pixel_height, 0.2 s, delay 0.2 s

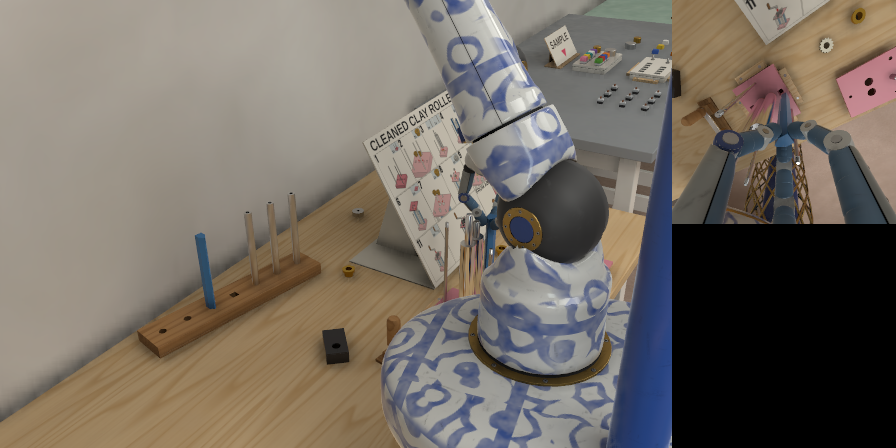R 223 593 1071, -1 100 0, 99 1 -11, 9, tips 0 -12 146, 11 6 146, -11 7 147. Base. Camera 785, -2 48 87, 100 5 0

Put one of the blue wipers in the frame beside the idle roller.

R482218188500503500491t500515492i480490487m520489487 B500500500
